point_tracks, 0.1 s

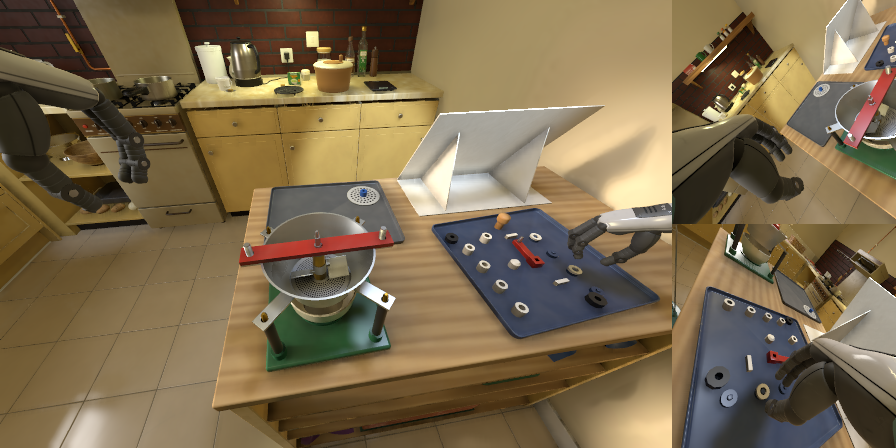R 533 66 493, 1 74 67, -85 -35 39, 30, tips 15 24 124, 23 69 125, 6 69 125. L -235 -41 248, 1 74 68, -17 67 -73, 35, tips 15 -22 124, 24 -72 125, 6 -72 125. Base. Camera 1300, 0 -74 -67
0: (642.2, 209.7, 0.412)
1: (608.0, 259.7, 0.483)
2: (577.1, 250.0, 0.503)
3: (0.015, 0.024, 0.124)
4: (0.023, 0.069, 0.125)
5: (0.006, 0.069, 0.125)
10: (-2.1, 37.6, 0.166)
11: (84.2, 199.2, 0.227)
12: (130.2, 169.9, 0.268)
13: (0.015, -0.022, 0.124)
14: (0.024, -0.072, 0.125)
15: (0.006, -0.072, 0.125)
base: (0.000, 0.000, 0.000)

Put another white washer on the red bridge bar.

0: (639.9, 211.6, 0.414)
1: (606.3, 261.2, 0.485)
2: (575.4, 251.4, 0.504)
3: (0.015, 0.024, 0.125)
5: (0.006, 0.070, 0.125)
15: (0.006, -0.073, 0.125)
